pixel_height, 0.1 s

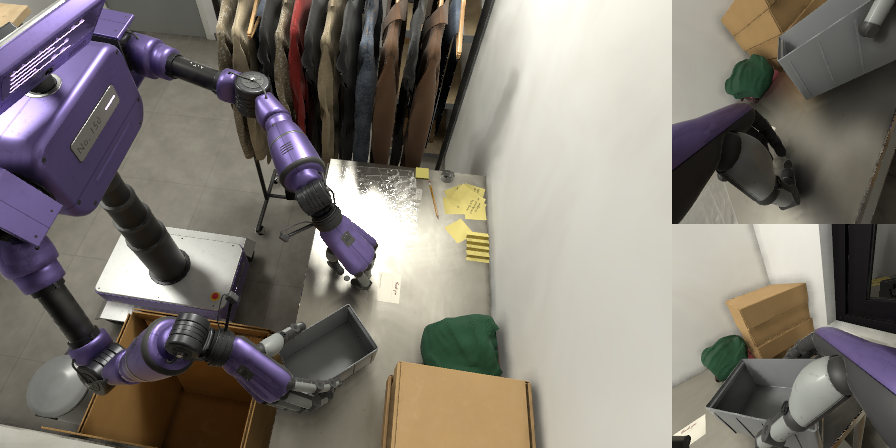R -68 1142 292, 66 65 39, 51 0 -86, 151, tips 25 -8 219, 37 169 219, 7 170 220, -22 170 213, -49 179 180. L 27 1281 585, 0 100 0, -78 0 63, 15, tips 29 -53 196, 30 -111 198, 11 -76 130, -17 -70 116, -37 -68 104. Camera 1287, -1 85 53, 100 1 0

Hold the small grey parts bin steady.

R314355145500500500485t501525504i499479502m500491501r500496500l500499501 L347276006500500500501t500500500i500500500m500500500r500500499l500500500
